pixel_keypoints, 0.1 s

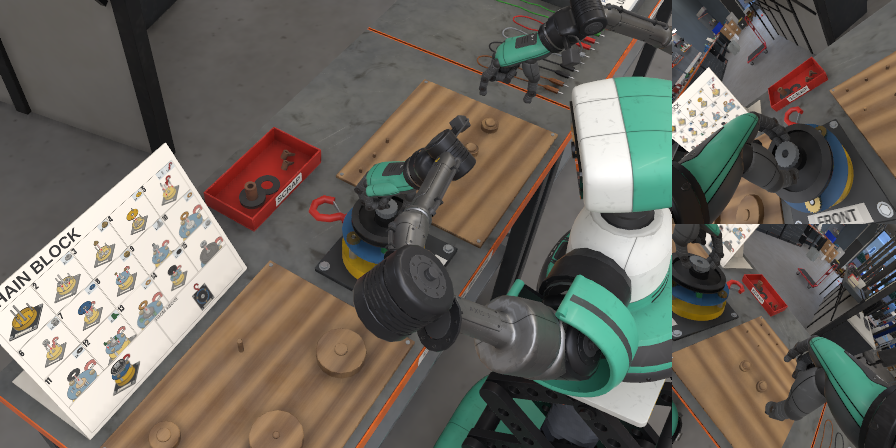R 331 -254 1429, -1 63 78, -97 -19 14, 47, tips 15 4 124, 15 89 126, 7 43 74, -10 40 66, -21 39 59. L 93 -32 1330, 0 63 78, 89 35 -29, 43, tips 15 -18 124, 24 -75 125, 7 -76 125, -10 -40 65, -21 -39 59. Base. Camera 2048, 0 -63 -77

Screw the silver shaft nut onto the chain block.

R680229500686309500649300501t500500500i500500500m500500500r500500500l500500500 L553402500568470507530472492t500500500i500500500m500500500r500500500l501500499 B500500500
